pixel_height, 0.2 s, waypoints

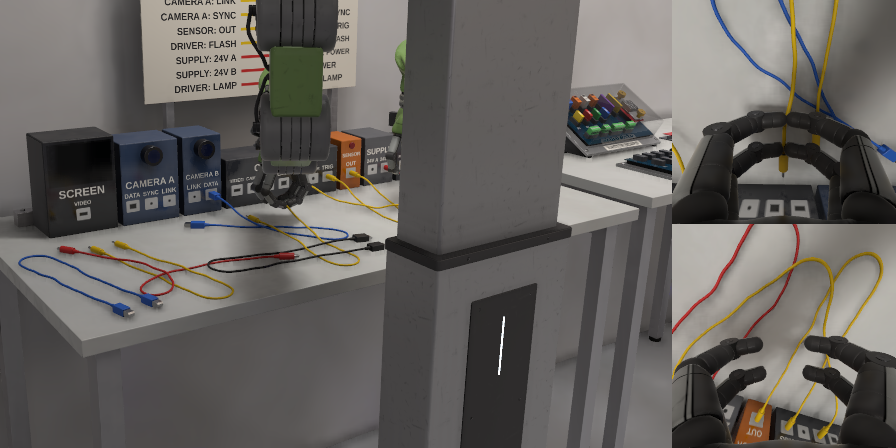R 173 477 1874, -1 100 0, -48 0 -88, 40, tips 18 -28 131, 18 28 130, -18 28 131, -18 -28 131. L -99 516 1733, 0 100 0, -82 0 -57, 0, tips 19 9 131, 18 -5 131, -18 -8 130, -18 9 130. Base. Camera 551, 1 30 95, 100 -2 0

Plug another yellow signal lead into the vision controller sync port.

R408173074500500500501t500500500i500500500m500500500r500500500 L281203040499500500500t500495497i500509495m500506497r500494497 B500500500
